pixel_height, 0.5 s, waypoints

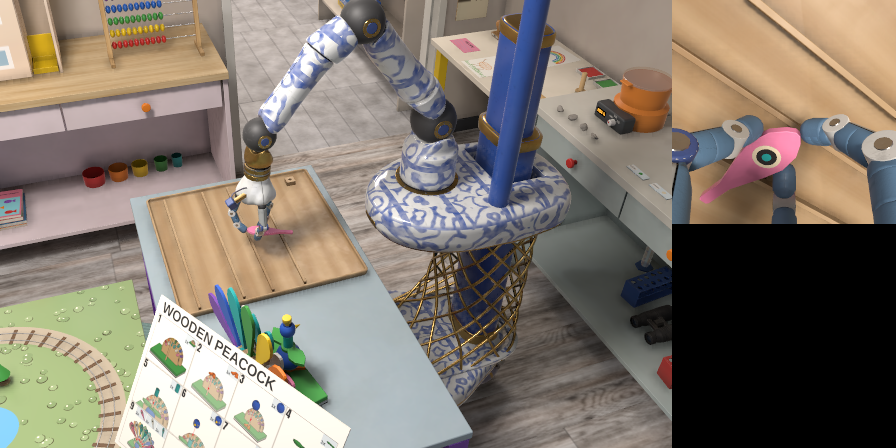R -175 1075 1338, -10 99 -6, -46 1 89, 33, tips 0 -25 146, 19 11 145, -23 14 146. Base. Camera 1140, 1 62 78, 100 -2 0

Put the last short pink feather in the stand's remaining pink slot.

R242255098448529555485t500505499i499499499m505495498
